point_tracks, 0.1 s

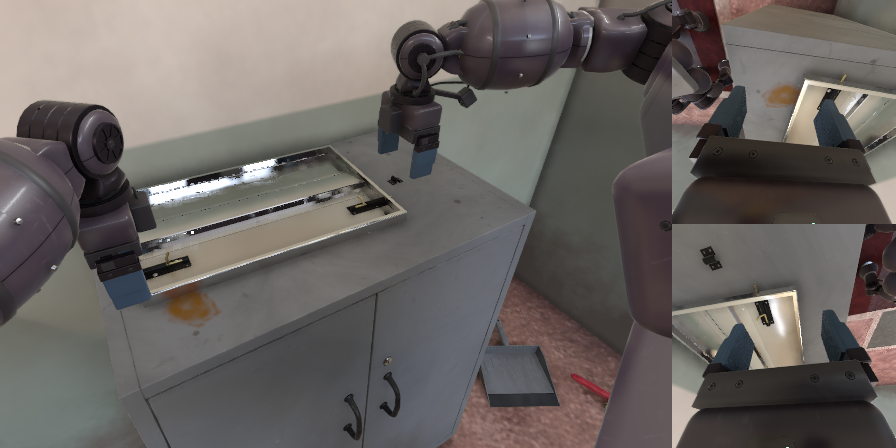R 116 -114 711, -1 79 61, 47 54 -70, 85. L -257 56 511, -1 80 61, -47 -54 70, 85. Camera 460, 1 -80 -60
0: (411.8, 86.0, 0.639)
1: (385.9, 143.4, 0.748)
2: (422.0, 169.8, 0.675)
10: (91.6, 185.3, 0.438)
11: (120.6, 244.1, 0.548)
12: (130.8, 296.9, 0.474)

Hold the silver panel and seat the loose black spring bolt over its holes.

0: (412.9, 85.5, 0.639)
1: (387.0, 143.1, 0.748)
2: (423.3, 169.2, 0.675)
10: (90.0, 185.1, 0.437)
11: (119.4, 244.1, 0.547)
12: (129.3, 297.0, 0.473)
